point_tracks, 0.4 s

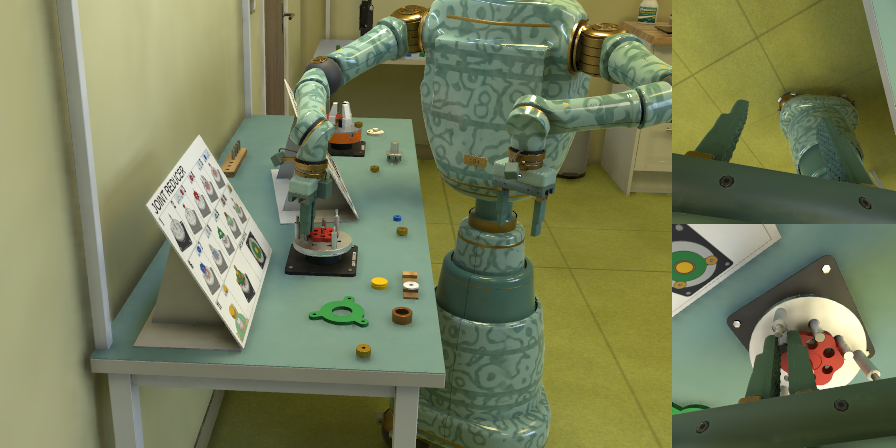R -62 7 1678, -7 92 39, 36 -34 87, 9. L 356 0 1544, -2 93 38, -73 -27 63, 66. Base. Camera 1538, 2 -93 -37
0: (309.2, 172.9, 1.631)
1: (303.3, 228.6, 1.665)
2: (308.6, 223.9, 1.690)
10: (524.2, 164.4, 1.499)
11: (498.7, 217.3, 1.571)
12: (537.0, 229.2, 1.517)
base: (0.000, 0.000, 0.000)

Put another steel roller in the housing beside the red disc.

0: (309.5, 173.2, 1.630)
1: (302.2, 230.1, 1.659)
2: (310.3, 222.9, 1.696)
10: (524.2, 164.5, 1.499)
11: (498.7, 217.3, 1.571)
12: (537.0, 229.2, 1.517)
